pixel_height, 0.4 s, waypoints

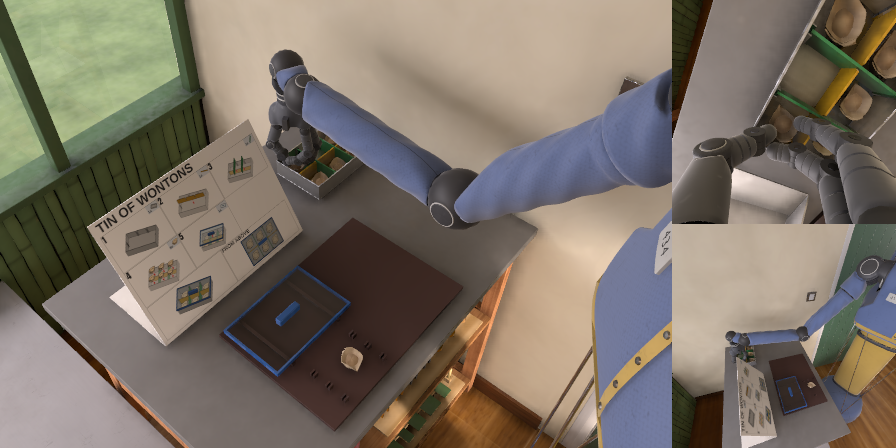R -101 1117 1221, 3 99 -10, 97 -6 -24, 5, tips 0 -21 176, 15 22 179, -15 -10 160. Base. Camera 1171, 0 74 67, 100 0 0

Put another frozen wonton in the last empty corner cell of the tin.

R294159054500500500501t500500501i500501500m500499500 B500500500
